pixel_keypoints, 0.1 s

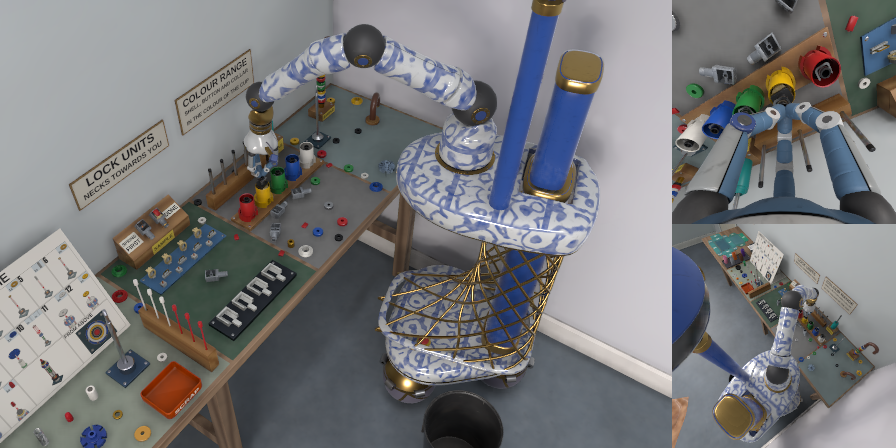R -211 -149 1872, -7 70 71, -100 -10 -1, 0, tips 0 -5 147, 8 5 147, -6 5 148. Base. Camera 1376, 0 -69 -72

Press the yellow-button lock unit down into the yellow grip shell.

R424372502t500505497i495497497m507495496 B500500500
